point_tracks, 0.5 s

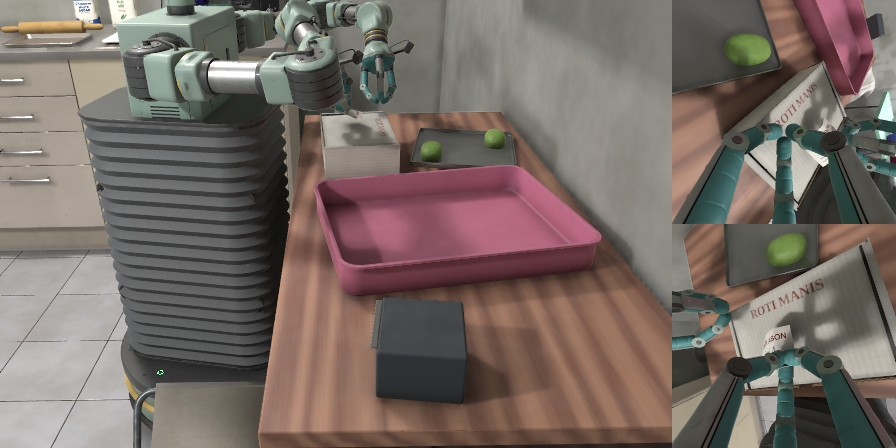R 20 -285 1421, 44 62 66, -61 74 -28, 0, tips 0 -5 146, 7 2 144, -5 6 145. L 112 -322 1512, 4 96 -28, 1 -28 -96, 5, tips 0 11 147, 9 -5 147, -8 -5 146. Base. Camera 1347, -2 -89 -46
0: (320.8, 64.6, 1.343)
1: (346.1, 101.4, 1.424)
2: (341.0, 107.1, 1.418)
3: (0.000, -0.005, 0.146)
4: (0.007, 0.002, 0.144)
5: (-0.005, 0.006, 0.145)
10: (376.2, 55.0, 1.545)
11: (379.2, 94.1, 1.500)
12: (378.4, 98.8, 1.523)
13: (0.000, 0.011, 0.147)
14: (0.009, -0.005, 0.147)
15: (-0.008, -0.005, 0.146)
base: (0.000, 0.000, 0.000)

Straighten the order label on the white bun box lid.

0: (320.9, 66.0, 1.338)
1: (347.9, 97.8, 1.427)
2: (338.8, 108.5, 1.419)
3: (0.000, 0.013, 0.134)
4: (-0.015, -0.008, 0.128)
5: (0.015, -0.009, 0.128)
10: (376.3, 55.0, 1.545)
11: (379.3, 94.1, 1.500)
12: (378.5, 98.8, 1.524)
15: (-0.009, -0.005, 0.146)
